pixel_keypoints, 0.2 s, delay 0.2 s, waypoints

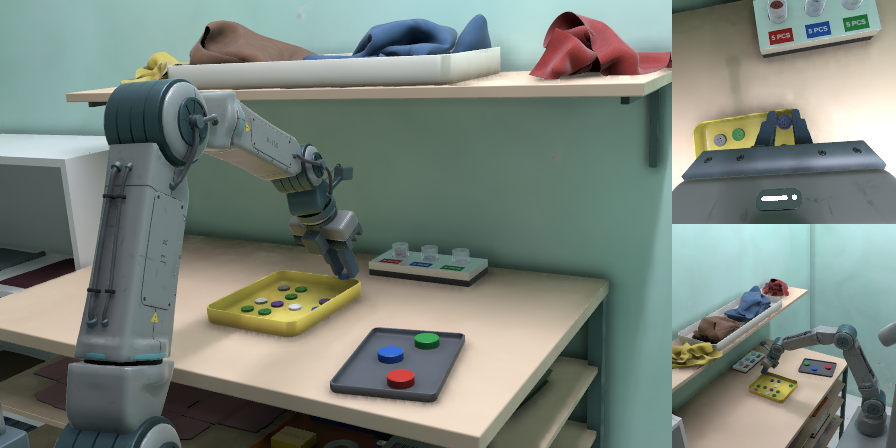R 15 76 1360, 35 73 59, 81 9 -58, 22. Base. Camera 451, -6 -97 -24

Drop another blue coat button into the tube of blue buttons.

R519455527533529525550533528 B500500500
